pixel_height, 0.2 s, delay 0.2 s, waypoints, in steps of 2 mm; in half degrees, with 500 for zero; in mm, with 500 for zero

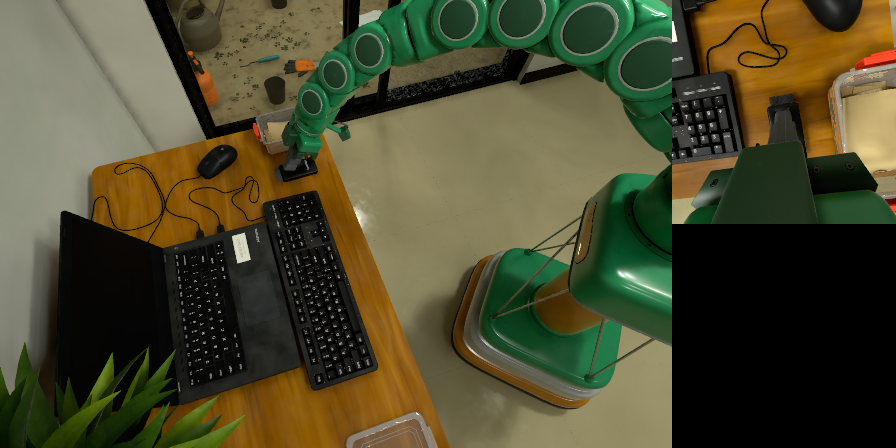R -112 760 569, -41 90 -14, -32 0 95, 0. Camera 1545, 0 88 47, 100 0 0

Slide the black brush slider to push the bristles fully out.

R285166391500499500501
